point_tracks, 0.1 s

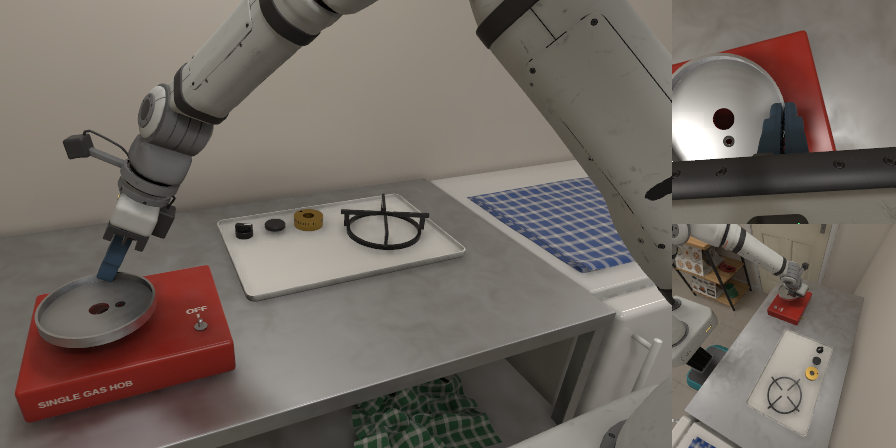R -299 60 637, -50 81 30, -22 -46 86, 2. Camera 464, 3 -88 -47
0: (142.4, 192.7, 0.600)
1: (106.2, 272.7, 0.628)
2: (109.2, 263.8, 0.646)

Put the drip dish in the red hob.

0: (145.0, 191.0, 0.618)
1: (109.6, 268.5, 0.646)
2: (112.3, 260.5, 0.663)
